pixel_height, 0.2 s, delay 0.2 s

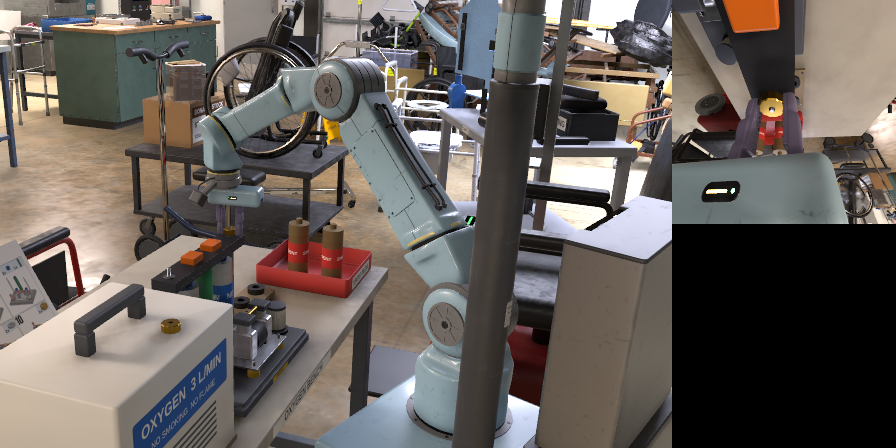R -206 495 1402, 0 100 0, -98 0 18, 25. Base. Camera 735, 1 32 95, 100 -4 0

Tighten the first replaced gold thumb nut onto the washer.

R227225240500608498496
